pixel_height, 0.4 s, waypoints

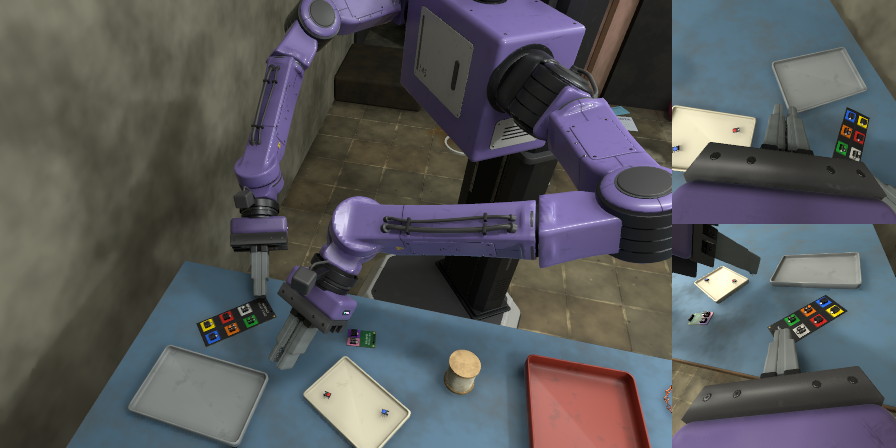R -124 655 521, 6 48 -88, -100 0 -7, 0. L -71 619 374, -49 71 -51, -71 0 70, 7. Camera 675, 0 69 72, 100 -1 0

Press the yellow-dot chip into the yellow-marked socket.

R259290015501500500500 L225314056500525501493
